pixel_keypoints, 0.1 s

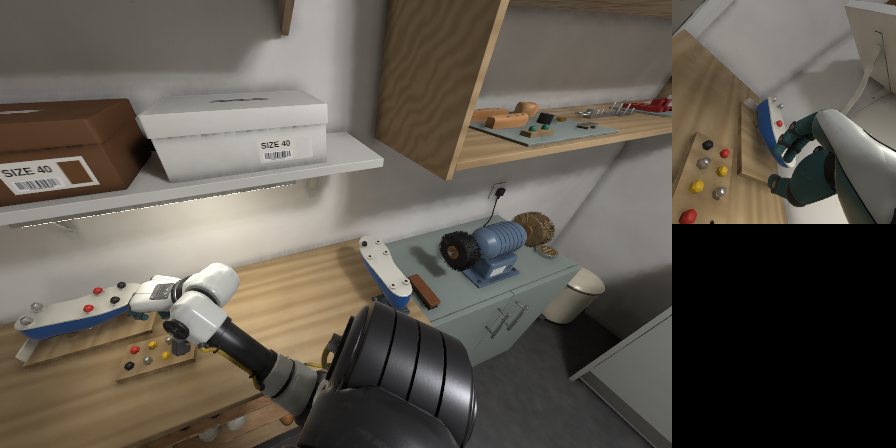R -415 207 544, -46 55 70, -89 -31 -34, 21, tips 15 29 125, 24 65 125, 6 65 125, -10 40 66, -21 39 60. Base. Camera 1535, 0 -80 -60

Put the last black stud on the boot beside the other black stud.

R298619511320652505300648512t500500500i500500500r500500500l499500500 B500500500
